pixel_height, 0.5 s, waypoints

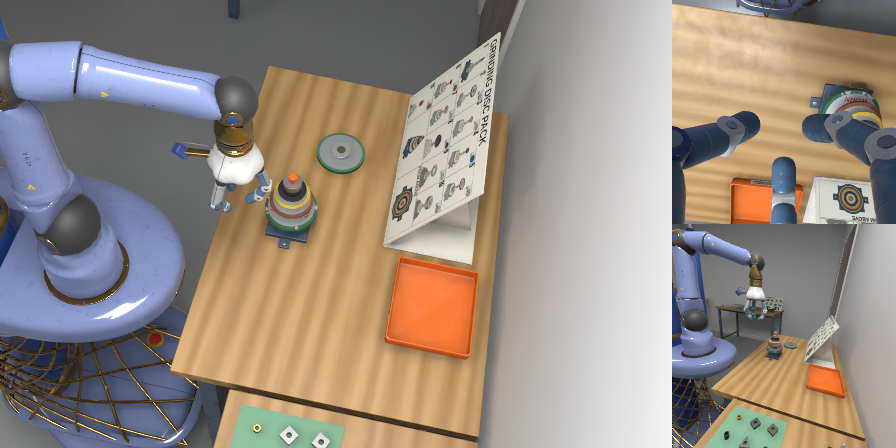R -85 1128 727, -1 100 -1, 55 2 84, 32, tips 0 -27 146, 20 12 146, -20 11 146. Base. Camera 1402, 7 86 51, 100 -8 0

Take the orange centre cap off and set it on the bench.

R291157227501515498499t500503501i501501501m499501501
